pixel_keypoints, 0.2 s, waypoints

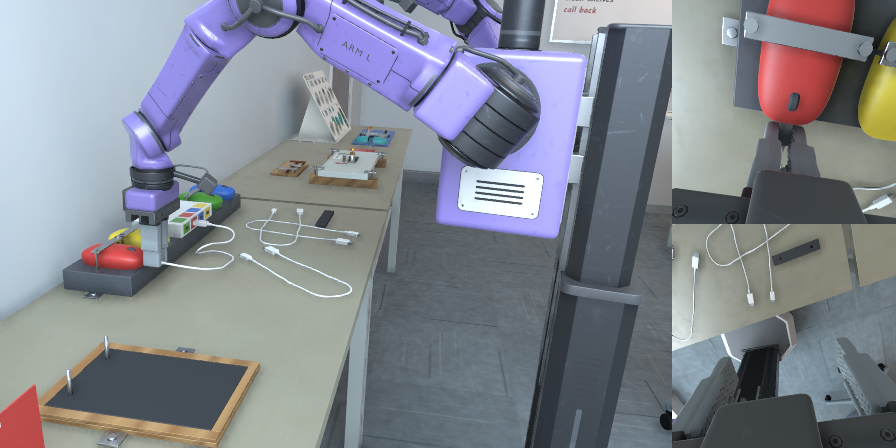R 59 -316 1214, -5 95 30, 31 -27 91, 94. L -300 54 975, -7 95 31, 17 -30 94, 11. Base. Camera 413, 4 -95 -30

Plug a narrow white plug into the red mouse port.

R531179500 L318443500327541507313555493 B500500500
